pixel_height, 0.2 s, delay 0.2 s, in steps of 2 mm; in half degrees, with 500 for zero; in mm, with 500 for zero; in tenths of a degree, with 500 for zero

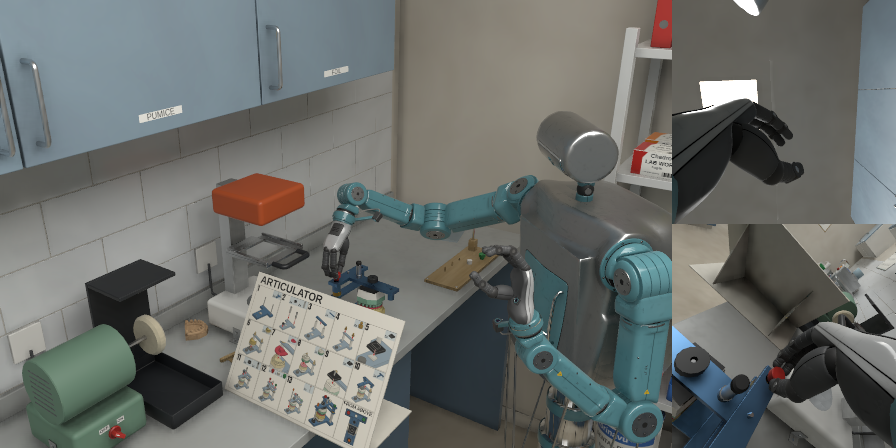R -12 822 1649, 0 100 -3, -56 -3 -83, 14, tips 14 33 124, 24 62 125, 6 62 125. L 271 552 1128, -84 -52 -12, -50 84 -20, 36, tips 15 -21 124, 24 -72 126, 6 -72 125. Base. Camera 1896, -1 38 92, 100 2 0

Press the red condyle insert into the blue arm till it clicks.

R336273533500500500486t502517494i498491497m500490496 L482264672500500500500 B500500500
